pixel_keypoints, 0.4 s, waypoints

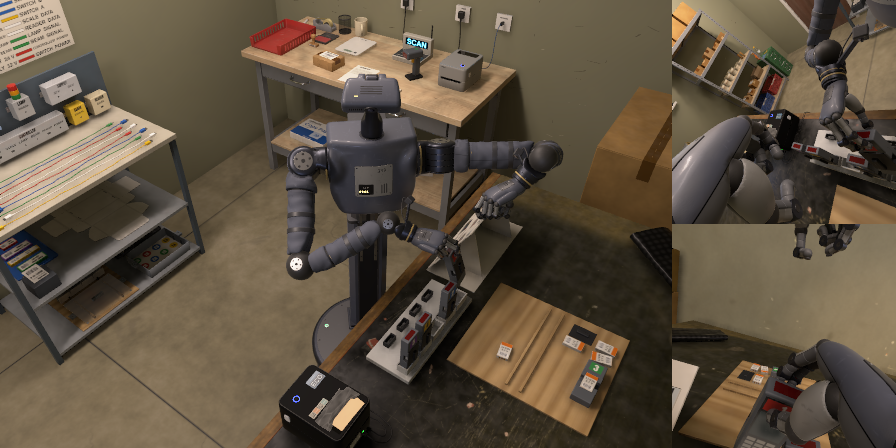R 364 85 1771, 68 52 52, 61 0 -79, 23, tips 15 25 124, 24 62 125, 6 63 125, -10 43 56, -22 41 51. L 440 -9 1601, -5 87 49, 98 -4 17, 14, tips 17 -26 107, 17 -68 108, 7 -43 74, -10 -40 66, -22 -39 60. Base. Camera 2362, -4 -75 -66

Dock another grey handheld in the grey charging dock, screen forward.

R595526525612556520618556527t505540482i496481493m499484493r500500500l501499501 L661437500660493500646494500t499500500i500500500m500499500r500500500l500500500 B500500500
